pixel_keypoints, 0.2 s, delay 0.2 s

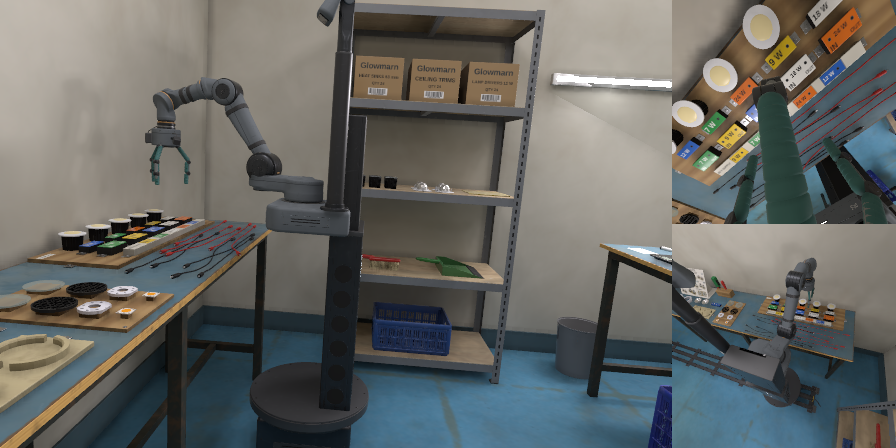R -630 -150 1729, -6 99 16, 7 -15 99, 128. Base. Camera 1124, 6 -99 -16

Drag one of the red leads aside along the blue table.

R330399502 B500500500
